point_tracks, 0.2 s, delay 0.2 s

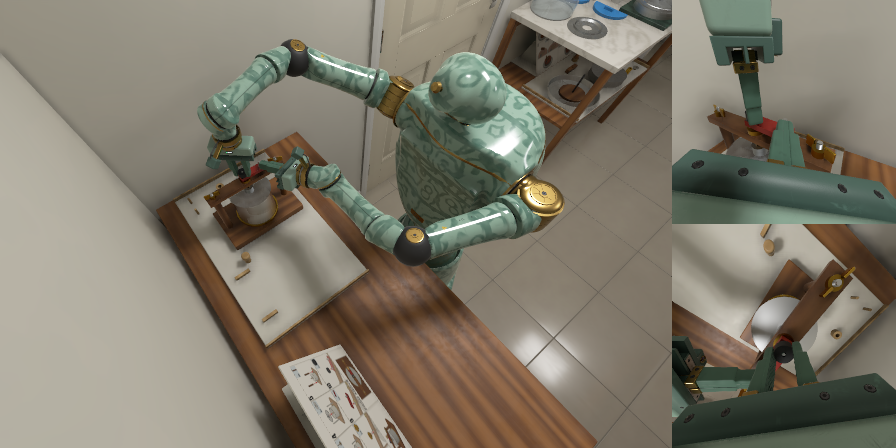R -266 -149 967, 2 50 87, -100 -5 5, 24. L -207 -170 984, -91 -26 32, 41 -65 64, 0. Base. Camera 1004, -2 -49 -87
0: (228.8, 140.5, 0.863)
1: (248.7, 170.7, 0.966)
2: (233.4, 170.1, 0.968)
10: (299.8, 172.8, 0.946)
11: (265.0, 162.2, 0.991)
12: (261.3, 166.0, 0.978)
base: (0.000, 0.000, 0.000)

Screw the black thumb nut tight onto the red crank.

0: (228.3, 140.5, 0.862)
1: (243.7, 171.6, 0.964)
2: (238.0, 169.0, 0.969)
10: (299.9, 172.7, 0.946)
11: (265.3, 162.2, 0.991)
12: (261.5, 166.0, 0.979)
base: (0.000, 0.000, -0.001)
